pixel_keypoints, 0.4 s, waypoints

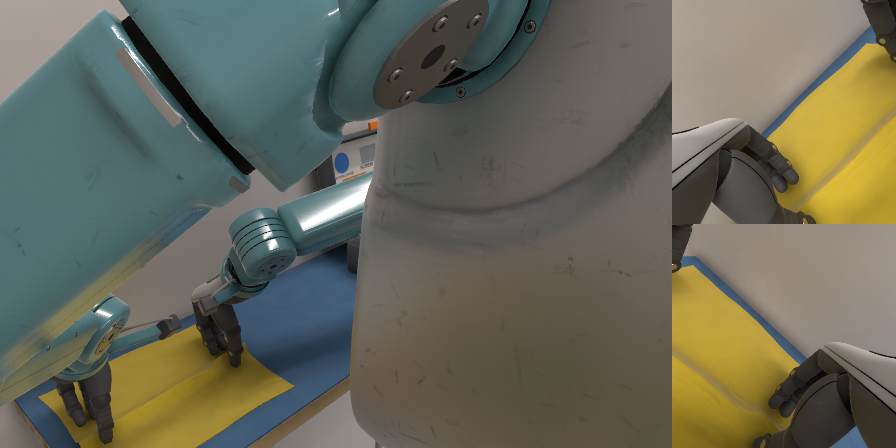R -169 181 817, 2 92 38, -70 -26 67, 30, tips 15 11 125, 21 55 126, 4 56 125. L -301 238 690, 3 92 38, 70 26 -67, 32, tips 15 -9 125, 21 -56 125, 4 -58 125. Base. Camera 488, -3 -92 -38

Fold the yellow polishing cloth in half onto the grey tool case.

R373575509388689516377676501t499504500i500492499m500492500 L235663510260793519250775499t501495500i500508499m500508500 B500500500
